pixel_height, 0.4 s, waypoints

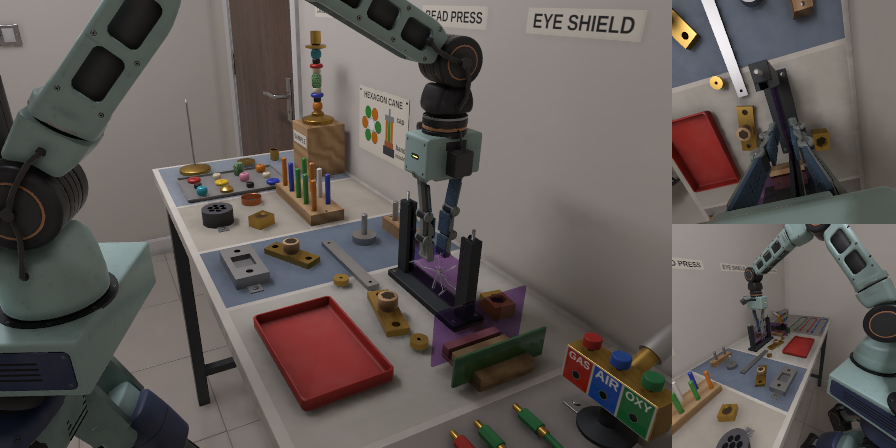R 152 364 718, 0 100 0, 90 0 43, 19. Base. Camera 461, -1 41 91, 100 1 0

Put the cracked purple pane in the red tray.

R435244097500500500481 B500500500
